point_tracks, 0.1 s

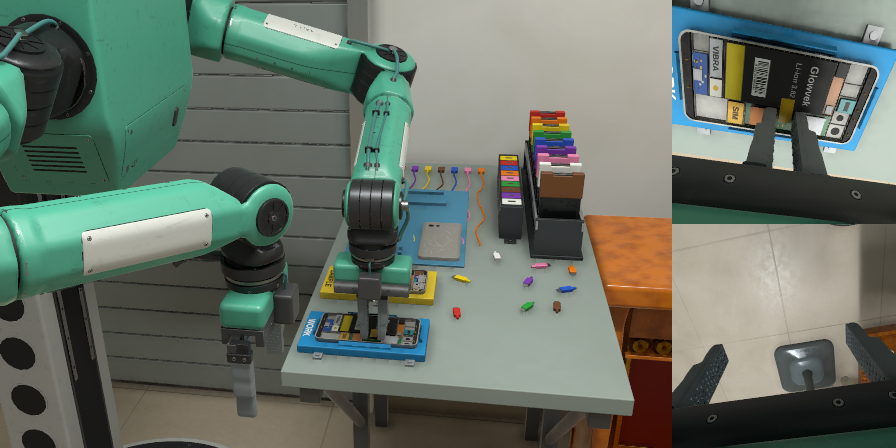R -85 171 882, 3 91 42, 18 -41 89, 110. L 57 162 1173, 2 91 41, 98 5 -17, 15. Base. Camera 666, -3 -91 -41
0: (253.6, 280.2, 0.832)
1: (244.7, 407.5, 0.824)
2: (275.0, 340.8, 0.940)
10: (372.0, 258.9, 1.124)
11: (383.7, 329.8, 1.170)
12: (360.8, 328.0, 1.176)
base: (0.000, 0.000, 0.000)

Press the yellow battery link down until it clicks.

10: (372.5, 252.7, 1.119)
11: (384.3, 324.1, 1.166)
12: (361.3, 322.4, 1.172)
